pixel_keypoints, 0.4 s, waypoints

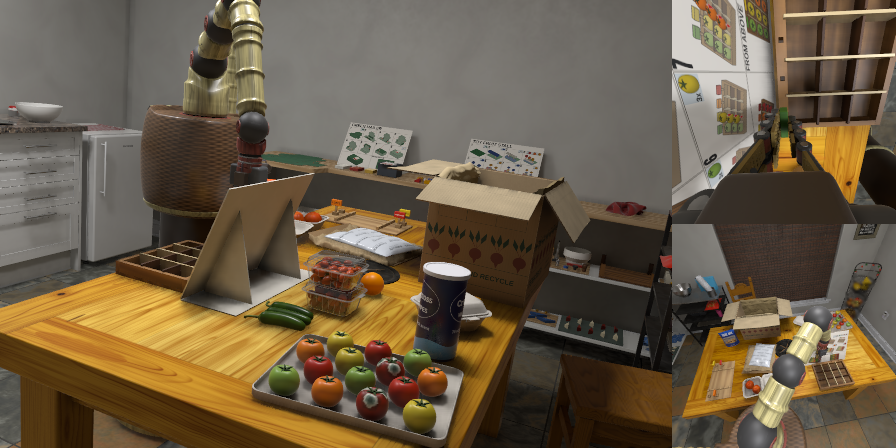R -249 17 1640, -11 97 22, -90 -19 38, 11. Base. Camera 1302, 11 -97 -22

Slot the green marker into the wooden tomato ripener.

R412446501411512503405509500 B500500500
